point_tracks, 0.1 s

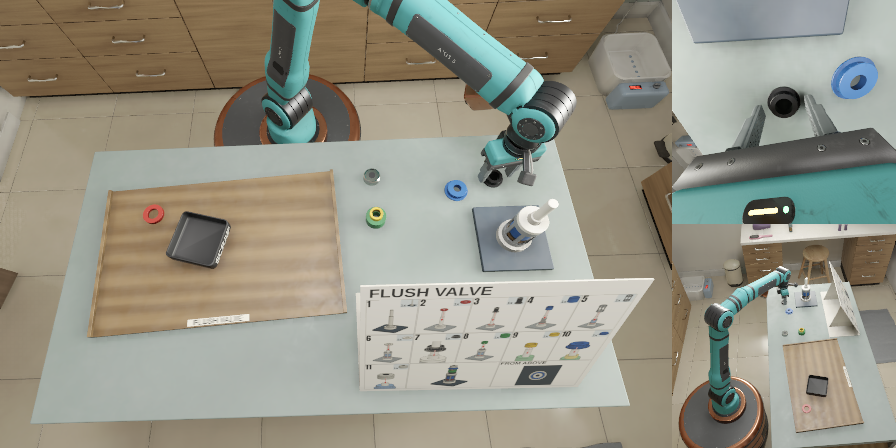R 373 -117 876, 3 36 93, -98 20 -5, 56. Base. Camera 1688, -3 -37 -93
0: (516.9, 144.1, 0.765)
1: (510.6, 169.8, 0.878)
2: (479.4, 175.9, 0.875)
base: (0.000, 0.000, 0.000)

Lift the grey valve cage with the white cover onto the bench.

0: (529.8, 127.4, 0.711)
1: (528.8, 163.6, 0.817)
2: (486.3, 170.5, 0.813)
